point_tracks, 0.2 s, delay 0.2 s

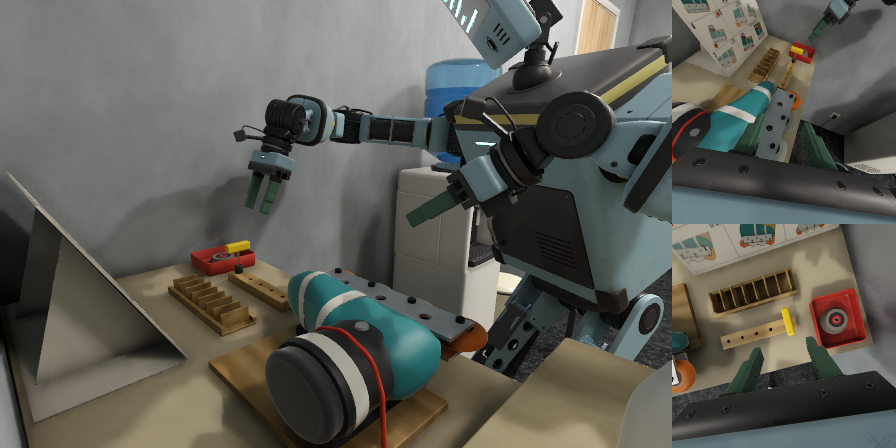R -176 -41 874, -31 95 1, -64 -22 74, 60. L 128 -15 556, -65 44 62, 60 -20 78, 50. Base. Camera 357, 1 -97 -25
0: (272.8, 153.7, 0.873)
1: (265.5, 207.9, 0.845)
2: (248.1, 201.5, 0.904)
10: (501.8, 168.3, 0.482)
11: (434.5, 208.0, 0.583)
12: (414.0, 216.9, 0.529)
base: (0.000, 0.000, 0.000)

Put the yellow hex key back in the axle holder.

0: (293.8, 148.1, 0.894)
1: (278.0, 196.3, 0.848)
2: (260.4, 191.0, 0.909)
10: (501.8, 168.3, 0.482)
11: (434.5, 208.1, 0.583)
12: (414.0, 217.0, 0.529)
